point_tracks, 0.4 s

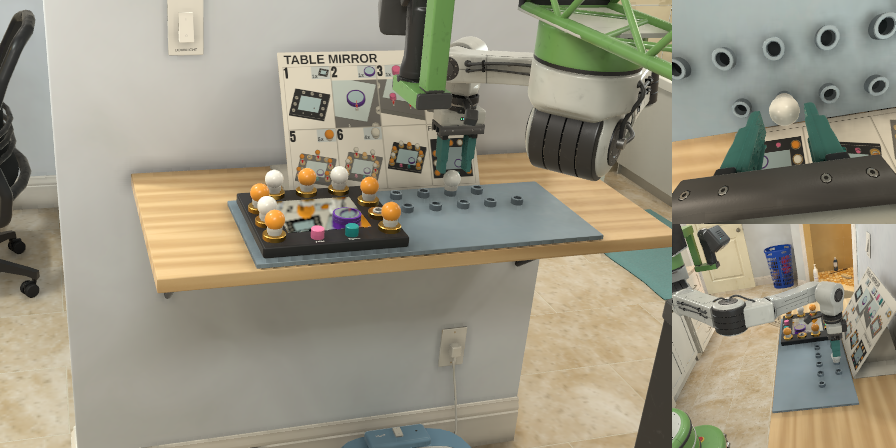R 241 -120 1880, -5 91 41, -96 7 -28, 44. Base. Camera 730, 5 -91 -41
0: (459.2, 108.0, 1.831)
1: (467.1, 163.4, 1.889)
2: (438.2, 165.0, 1.871)
base: (0.000, 0.000, 0.000)

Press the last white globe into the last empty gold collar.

0: (457.4, 122.0, 1.843)
1: (456.4, 177.2, 1.896)
2: (445.6, 177.9, 1.889)
